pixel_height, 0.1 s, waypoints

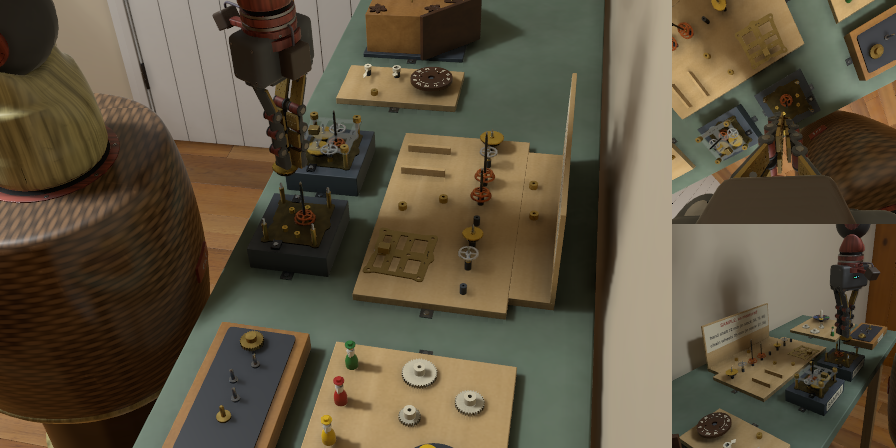R -110 619 883, 0 100 -1, -66 -1 -75, 2. Camera 744, -5 64 76, 100 8 0

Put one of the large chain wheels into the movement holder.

R289173091501500500498
